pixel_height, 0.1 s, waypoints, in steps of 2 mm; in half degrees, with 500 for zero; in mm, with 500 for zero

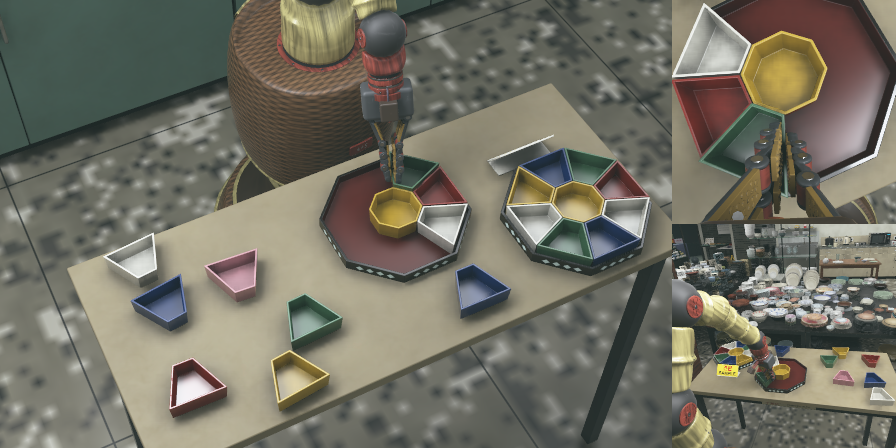R 94 1593 1370, 8 94 -33, -100 6 -7, 3. Camera 2439, -1 79 62, 100 1 0

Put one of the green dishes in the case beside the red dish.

R391172420500500500497
